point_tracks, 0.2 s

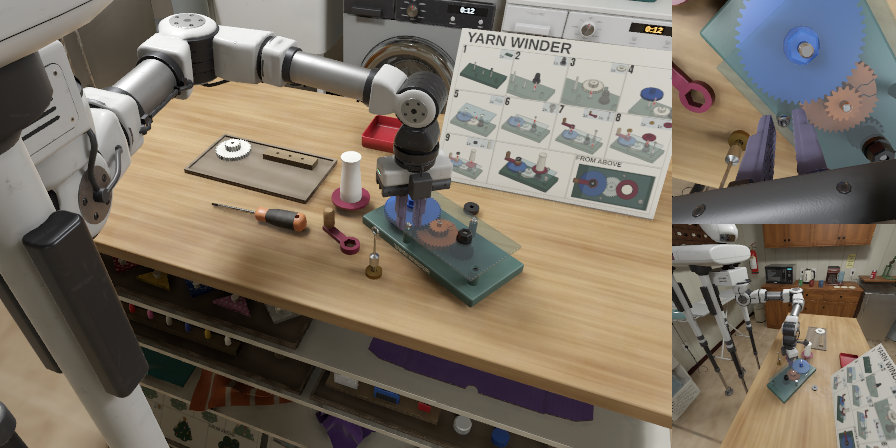R 124 -7 906, 1 76 65, 98 -13 14, 17. Base. Camera 1470, -1 -77 -64
0: (413.8, 159.7, 0.828)
1: (397.4, 220.3, 0.903)
2: (418.4, 217.3, 0.908)
base: (0.000, 0.000, 0.000)

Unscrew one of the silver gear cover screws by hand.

0: (413.7, 159.8, 0.828)
1: (397.1, 216.6, 0.911)
2: (418.5, 221.1, 0.901)
